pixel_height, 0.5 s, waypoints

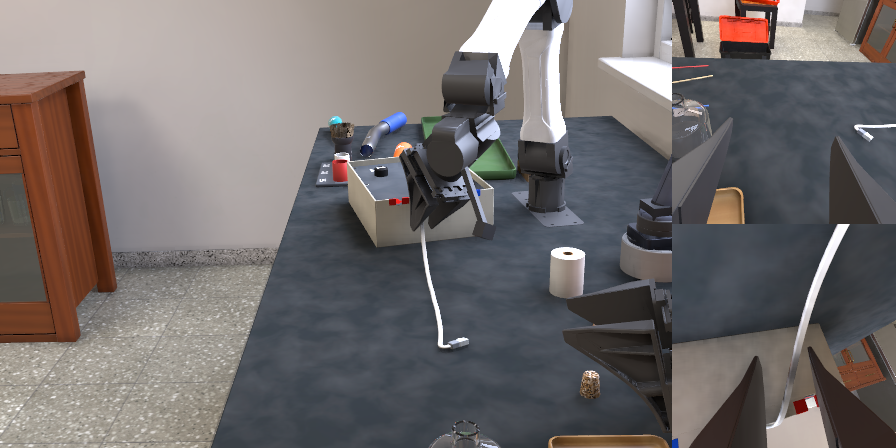R 117 429 1167, -50 73 48, -79 -16 -59, 36. L 212 351 673, -93 24 28, 31 6 95, 75. Camera 478, -2 34 94, 100 5 0

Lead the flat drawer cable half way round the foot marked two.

R423223049500500500485
